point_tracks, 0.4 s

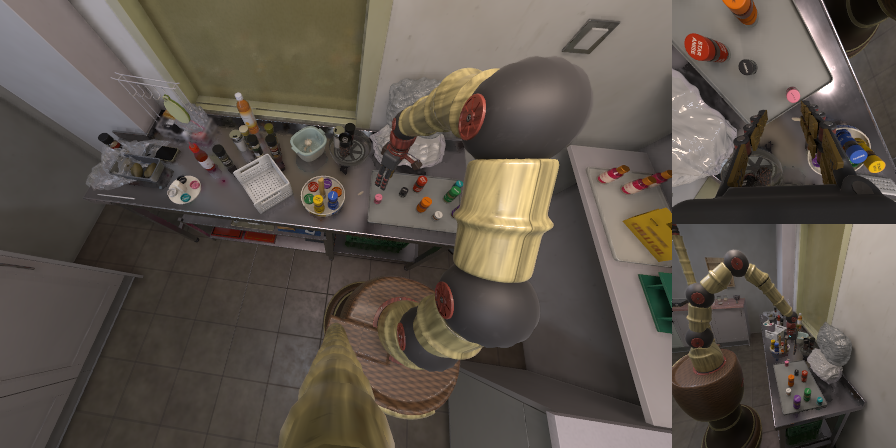R 198 -179 887, -1 36 93, -64 71 -28, 54. Base. Camera 923, 0 -36 -93
0: (392.5, 158.9, 0.776)
1: (390.3, 171.9, 0.898)
2: (379.4, 184.1, 0.877)
base: (0.000, 0.000, 0.000)

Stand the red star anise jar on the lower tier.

0: (417.4, 155.1, 0.789)
1: (414.2, 169.9, 0.908)
2: (399.8, 178.5, 0.894)
